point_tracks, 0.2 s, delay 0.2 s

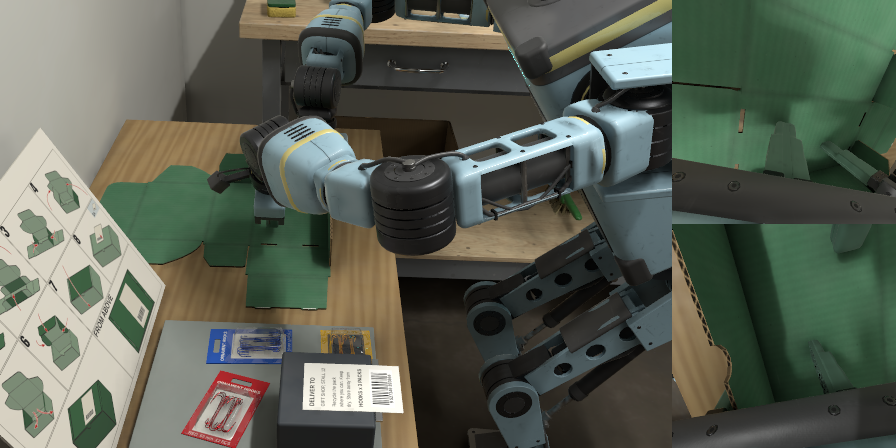R -40 -46 1399, -4 91 41, -100 -3 -4, 56. L -109 -8 1309, -6 52 85, 2 -85 53, 0. Base. Camera 1450, 5 -84 -54
0: (315.2, 135.1, 1.350)
1: (333.9, 198.4, 1.401)
2: (292.6, 197.2, 1.398)
10: (270.4, 178.3, 1.207)
11: (271.8, 213.6, 1.314)
12: (271.1, 223.5, 1.304)
base: (0.000, 0.000, 0.000)

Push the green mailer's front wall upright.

0: (314.0, 141.2, 1.357)
1: (333.2, 203.9, 1.408)
2: (292.0, 203.0, 1.406)
10: (302.7, 157.4, 1.142)
11: (299.1, 202.5, 1.243)
12: (298.5, 212.1, 1.231)
base: (0.000, 0.000, 0.001)
